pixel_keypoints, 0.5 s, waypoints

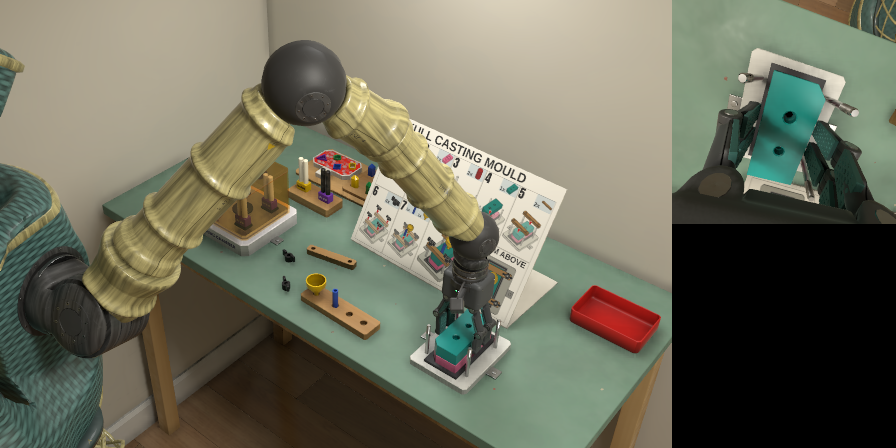R 240 203 1664, 0 80 60, -76 -39 52, 67. Base. Camera 1230, 0 -80 -60

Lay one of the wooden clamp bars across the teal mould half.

R630581496644668496606637496 B500500500
